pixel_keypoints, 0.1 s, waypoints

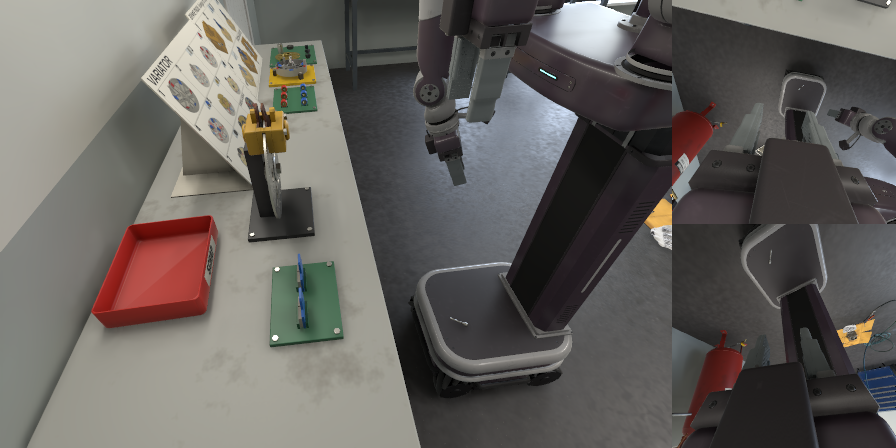R 288 -120 825, 44 70 56, 18 -68 71, 44. L 165 -155 435, 5 73 68, -11 -67 73, 56. Base. Camera 1303, -4 -73 -68

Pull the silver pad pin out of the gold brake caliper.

R615386521627463515628438513 L657144501620295500644333500 B500500500
